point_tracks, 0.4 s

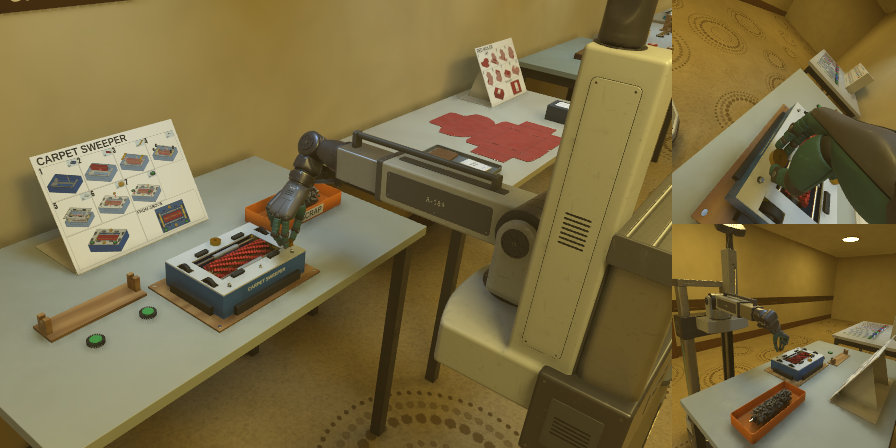R -116 37 1585, -9 86 50, -55 37 -75, 22, tips 15 29 122, 24 66 122, 6 66 123, -8 28 65, -17 31 57. Base. Camera 912, 8 -88 -48
0: (289.9, 194.4, 1.524)
1: (292.2, 234.7, 1.600)
2: (281.8, 241.5, 1.569)
3: (0.015, 0.029, 0.122)
4: (0.024, 0.066, 0.122)
5: (0.006, 0.066, 0.123)
6: (-0.008, 0.028, 0.065)
7: (-0.017, 0.031, 0.057)
base: (0.000, 0.000, 0.000)

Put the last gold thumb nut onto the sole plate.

0: (261.8, 208.6, 1.485)
1: (263.4, 251.0, 1.553)
2: (258.1, 256.4, 1.531)
3: (0.016, 0.038, 0.119)
4: (0.023, 0.063, 0.122)
5: (0.006, 0.060, 0.121)
6: (-0.008, 0.028, 0.063)
7: (-0.016, 0.031, 0.058)
